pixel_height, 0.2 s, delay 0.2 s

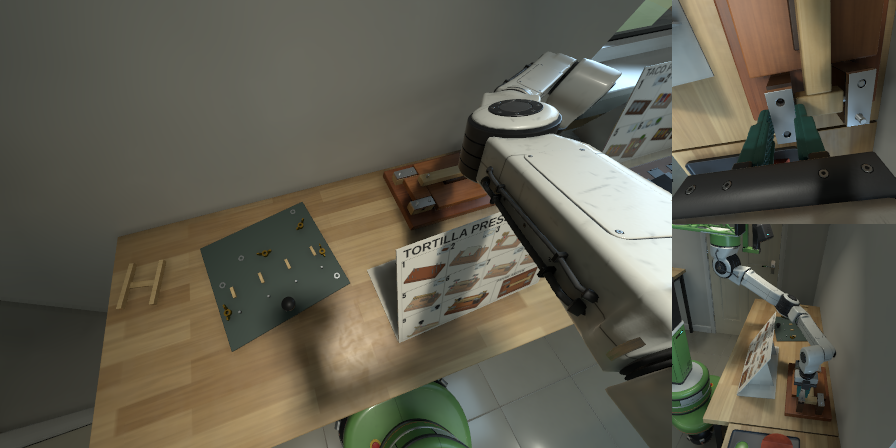R 487 495 441, 0 100 0, -30 0 95, 27. Base. Head -17 63. Camera 619, 0 89 45, 100 0 0

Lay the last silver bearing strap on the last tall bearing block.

R504166117500500500490 B500500500 E501500
